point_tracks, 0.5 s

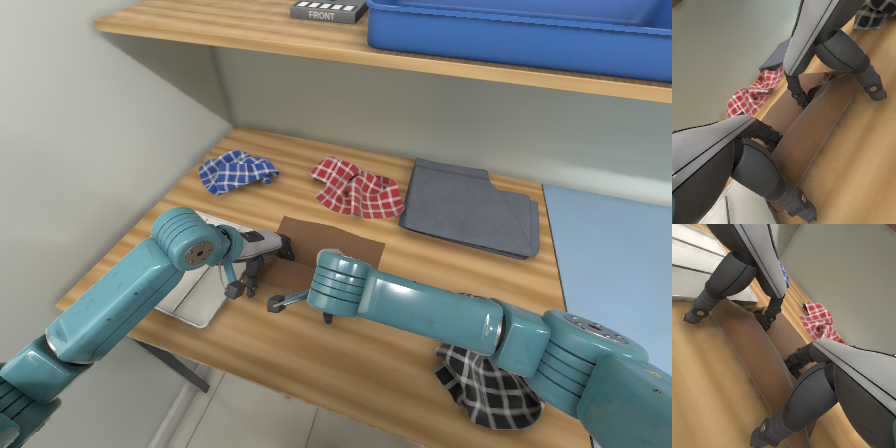R -14 130 585, -2 68 73, 0 -73 68, 94, tips 15 -7 124, 21 101 125, 4 102 125. L -133 99 610, -1 69 73, -60 58 -55, 93, tips 15 6 125, 21 -101 126, 4 -102 125. Base. Head 9 49. Camera 1323, 0 -66 -75
0: (327.5, 251.9, 0.497)
1: (327.3, 317.6, 0.546)
2: (328.0, 265.6, 0.624)
3: (0.015, -0.007, 0.124)
4: (0.021, 0.101, 0.125)
5: (0.004, 0.102, 0.125)
10: (258.7, 232.8, 0.523)
11: (248.2, 291.8, 0.579)
12: (288.2, 254.2, 0.641)
13: (0.015, 0.006, 0.125)
14: (0.021, -0.101, 0.126)
15: (0.004, -0.102, 0.125)
base: (0.000, 0.000, 0.000)
head: (0.151, 0.851)

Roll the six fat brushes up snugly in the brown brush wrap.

0: (326.9, 253.5, 0.495)
1: (326.8, 316.8, 0.547)
2: (327.5, 268.8, 0.619)
3: (0.015, -0.002, 0.125)
4: (0.021, 0.097, 0.126)
5: (0.004, 0.097, 0.125)
10: (258.1, 234.4, 0.521)
11: (249.3, 291.9, 0.579)
12: (286.4, 257.0, 0.637)
13: (0.015, 0.003, 0.125)
14: (0.021, -0.097, 0.126)
15: (0.004, -0.096, 0.125)
